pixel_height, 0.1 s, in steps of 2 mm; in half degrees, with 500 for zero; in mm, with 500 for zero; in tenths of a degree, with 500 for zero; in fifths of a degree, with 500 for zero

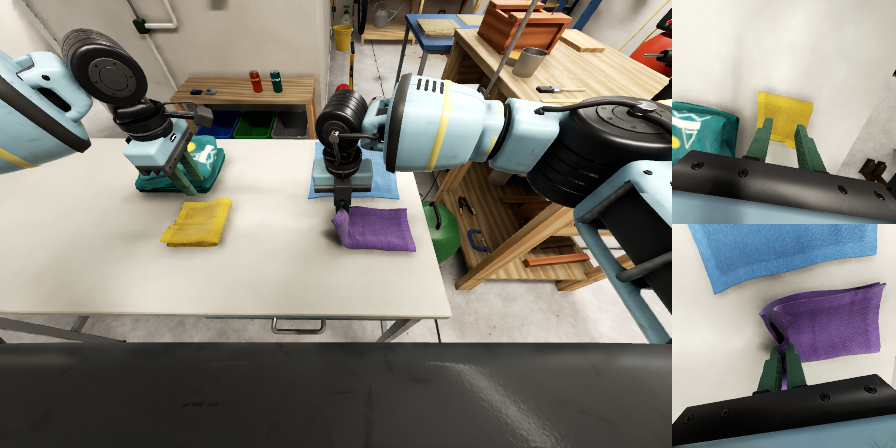R 15 400 328, 2 100 0, 100 -2 0, 8. L -296 329 336, 0 100 3, 1 3 -100, 32. Base. Head 0 55. Camera 1303, 0 82 57, 100 0 0

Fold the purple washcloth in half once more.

R354203457499500512499 L192182487
